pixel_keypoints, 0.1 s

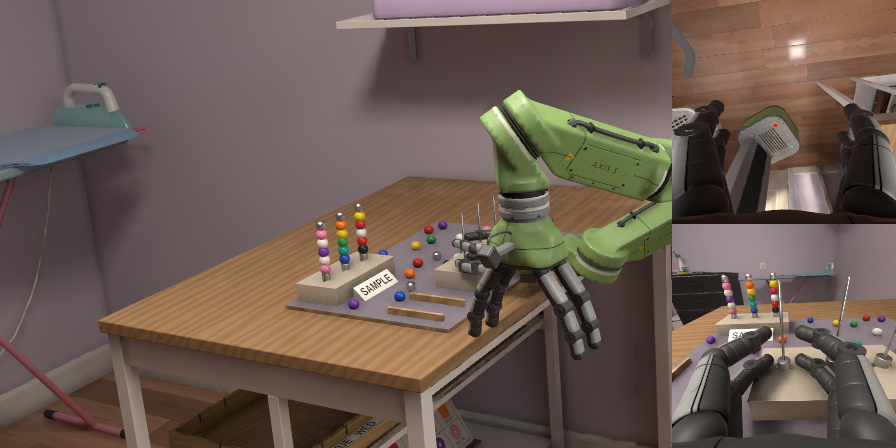R 233 47 1999, -81 -2 59, 57 -26 78, 24, tips 18 -20 147, 18 20 147, -18 21 146, -18 -21 147. L 240 133 1368, 11 96 27, -72 -11 68, 126, tips 18 74 147, 18 -74 147, -18 -74 147, -18 74 147. Base. Camera 676, -11 -96 -27

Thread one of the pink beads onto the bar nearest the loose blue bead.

R697530490631536492645525494t500500500i500500500m500500500r500500500 L688521500 B500500500
